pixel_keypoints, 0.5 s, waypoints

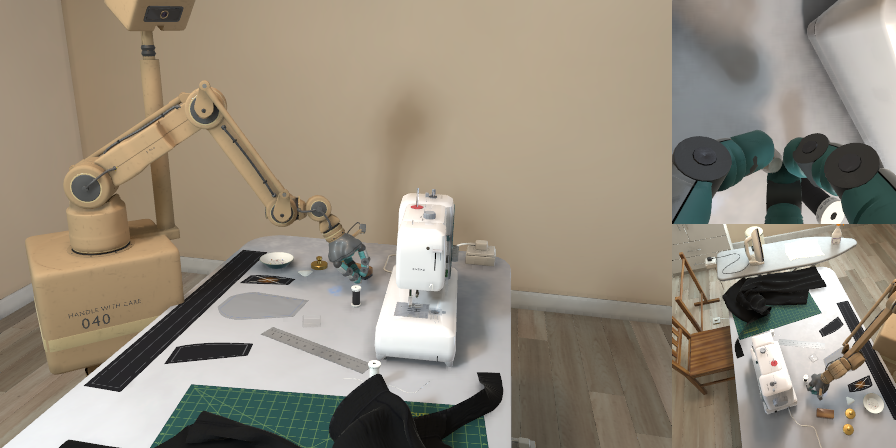R 65 138 1694, 52 84 14, 20 4 -98, 10, tips 0 -18 119, 10 6 116, -15 9 123. Camera 732, -1 -95 -32

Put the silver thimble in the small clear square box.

R480518461502574458502574463t500503498i500500500m507494495
